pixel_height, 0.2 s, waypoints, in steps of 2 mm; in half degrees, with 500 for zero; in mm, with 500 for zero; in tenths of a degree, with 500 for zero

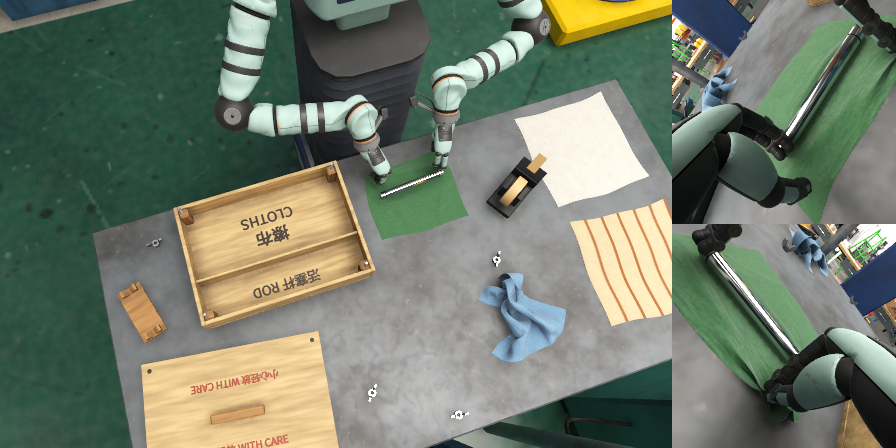R 125 1228 531, 2 100 -3, 50 -4 -86, 0, tips 11 33 105, 18 38 104, 3 40 106. L 273 1210 582, 0 100 -1, -11 1 99, 30, tips 12 -18 104, 18 -60 105, 4 -60 105. Base. Camera 2091, 1 95 31, 100 -1 0

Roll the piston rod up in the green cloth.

R378176431500500500500t506536479i496480487m501487492 L434156439500500500501t499501500i500500500m500500500 B500500500
